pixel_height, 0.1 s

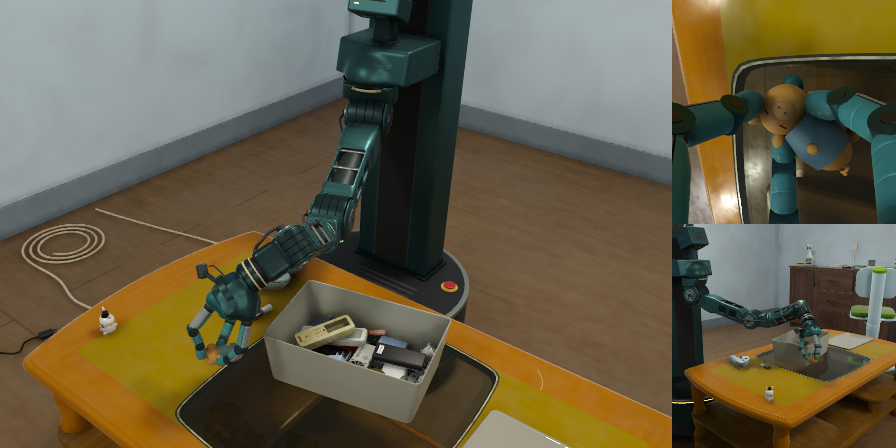R -198 819 946, -33 93 -17, 87 37 33, 26, tips 0 -24 152, 21 12 152, -13 8 152. Camera 905, 1 50 87, 100 -2 0

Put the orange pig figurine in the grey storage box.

R228335125502483498484t500507497i494494497m504494497
